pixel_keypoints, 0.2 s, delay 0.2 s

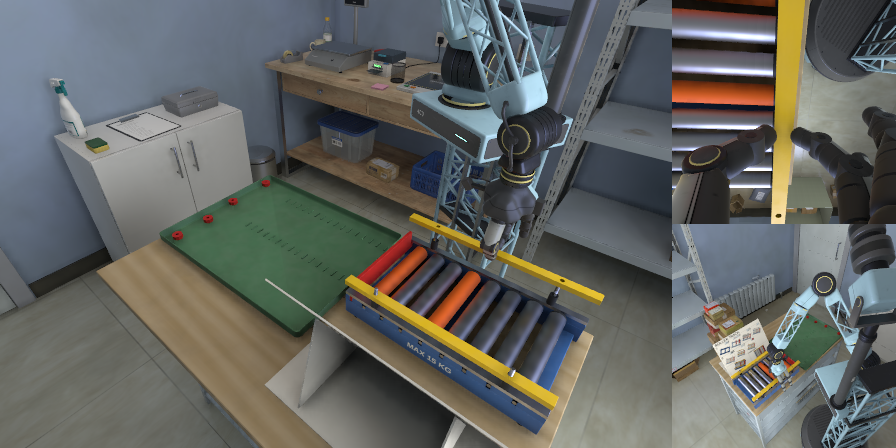R 361 51 871, 4 78 62, 65 -49 58, 15, tips 0 -21 175, 30 95 176, 0 18 178, -30 95 177. Base. Camera 715, 0 -80 -60

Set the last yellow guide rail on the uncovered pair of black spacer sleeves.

R669471504655538509659531499t500515494i500500500m500476489r500500500 B500500500
